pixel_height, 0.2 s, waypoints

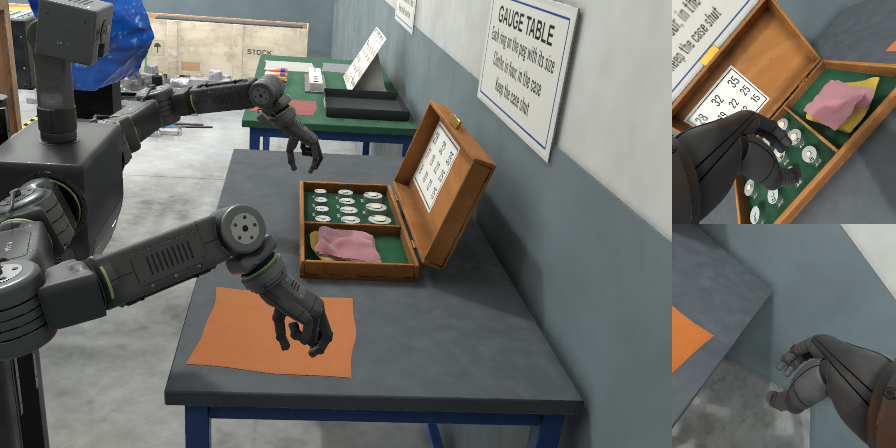R -14 561 872, 0 100 1, 99 0 -12, 28, tips 13 19 104, 20 60 106, 5 60 105, -8 34 55, -18 33 49. L -44 541 1631, 1 100 0, -99 1 13, 29, tips 13 -19 104, 20 -60 105, 5 -60 105, -8 -34 56, -18 -33 50. Base. Camera 703, 3 39 92, 100 -7 0

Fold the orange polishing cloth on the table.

R297343141500500500504t500497500i500503500m500503500r500500500l500500500 L301168161500500500504t500503500i500497500m500497500r500500500l500500499 B500500500
